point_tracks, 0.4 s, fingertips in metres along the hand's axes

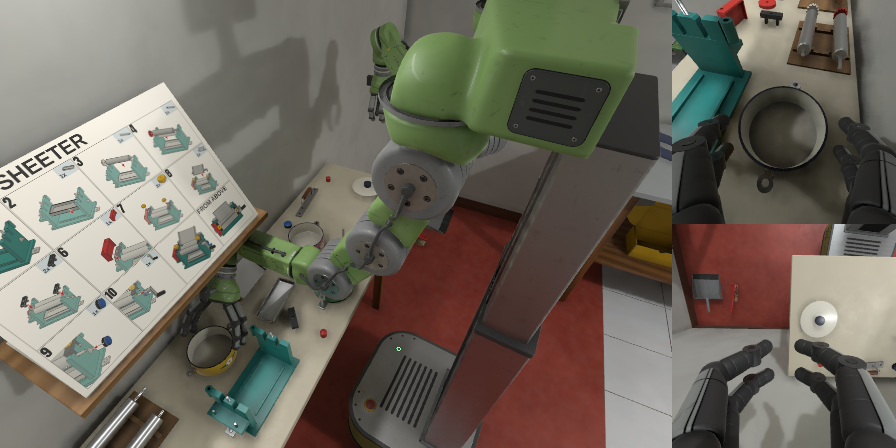R 155 -380 1285, 2 71 70, -41 65 -65, 24, tips 19 -20 147, 18 20 146, -18 20 146, -18 -20 146. L -302 276 904, -16 99 3, -97 -16 20, 121, tips 18 69 147, 18 -69 147, -18 -69 147, -18 69 147. Base. Camera 1679, -2 -71 -70
0: (381.4, 81.2, 1.201)
1: (381.0, 112.0, 1.299)
2: (376.9, 117.6, 1.271)
3 thumb: (0.019, -0.020, 0.147)
4 index: (0.018, 0.020, 0.146)
5 middle: (-0.018, 0.020, 0.146)
6 ring: (-0.018, -0.020, 0.146)
10: (220.3, 287.1, 0.900)
11: (187.4, 328.5, 0.917)
12: (239.0, 341.3, 0.890)
13 thumb: (0.018, 0.069, 0.147)
14 index: (0.018, -0.069, 0.147)
15 middle: (-0.018, -0.069, 0.147)
16 ring: (-0.018, 0.069, 0.147)
base: (0.000, 0.000, 0.000)

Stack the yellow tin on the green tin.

0: (381.4, 81.1, 1.201)
1: (381.1, 111.9, 1.299)
2: (376.9, 117.6, 1.271)
4 index: (0.018, 0.020, 0.147)
5 middle: (-0.018, 0.020, 0.147)
10: (218.7, 299.0, 0.901)
11: (191.3, 341.4, 0.915)
12: (231.4, 351.8, 0.894)
13 thumb: (0.018, 0.056, 0.147)
14 index: (0.018, -0.056, 0.147)
15 middle: (-0.018, -0.056, 0.147)
16 ring: (-0.018, 0.056, 0.147)
